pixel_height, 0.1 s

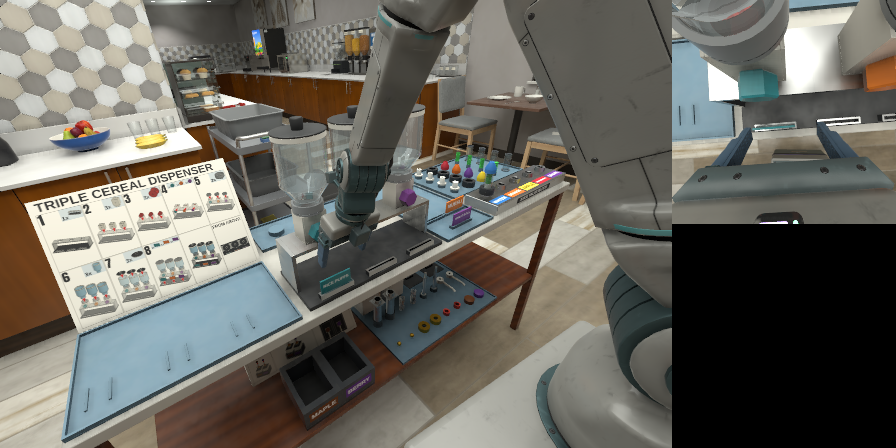R -14 386 538, -19 93 30, 84 0 54, 92. Base. Camera 502, -4 50 86, 100 7 0

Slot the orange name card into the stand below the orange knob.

R362237139500500500500 B500500500
